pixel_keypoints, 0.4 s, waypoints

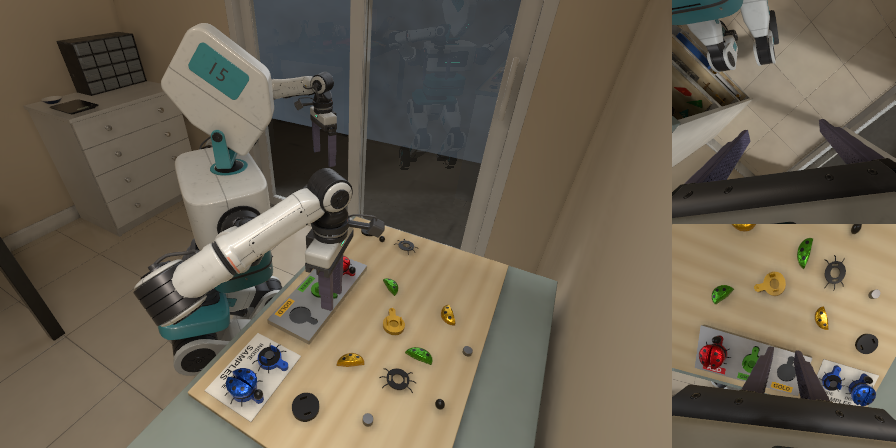R -9 152 776, 1 81 59, -37 55 -75, 38. L -44 -253 1361, 1 81 58, -42 -52 74, 128. Base. Camera 672, -1 -81 -58

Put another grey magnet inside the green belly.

R521634308520682333518724317 L486350500 B500500500
